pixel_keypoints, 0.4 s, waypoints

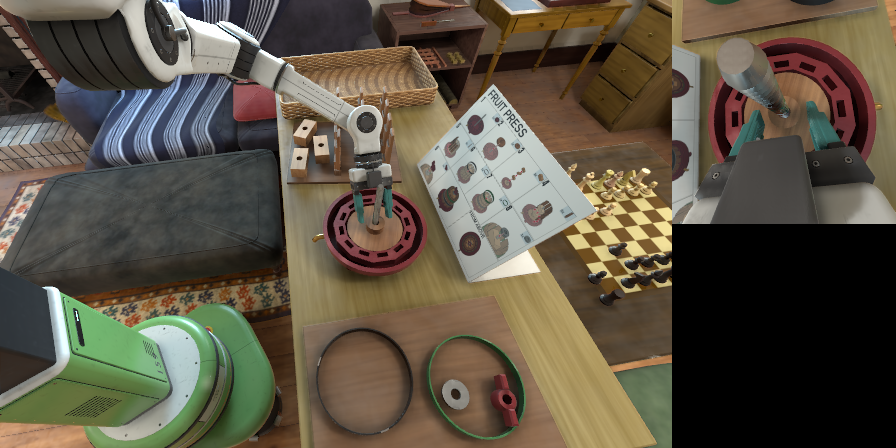R 98 -22 766, 14 95 27, -98 18 -11, 62. Base. Camera 705, -1 -57 -82

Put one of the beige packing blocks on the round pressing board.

R522368471544438482509446483 B500500500
